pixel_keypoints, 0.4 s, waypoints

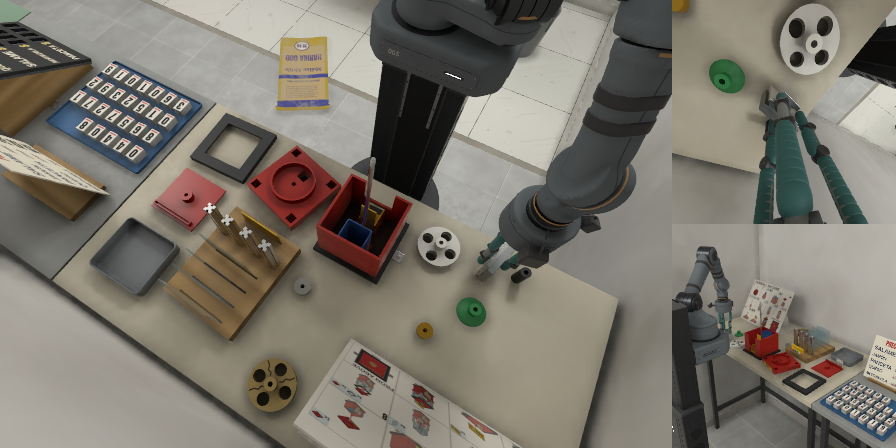R 320 64 723, 1 41 91, -68 -66 30, 36. Base. Camera 754, -1 -41 -91

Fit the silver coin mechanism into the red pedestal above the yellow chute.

R681432424653490440647476428
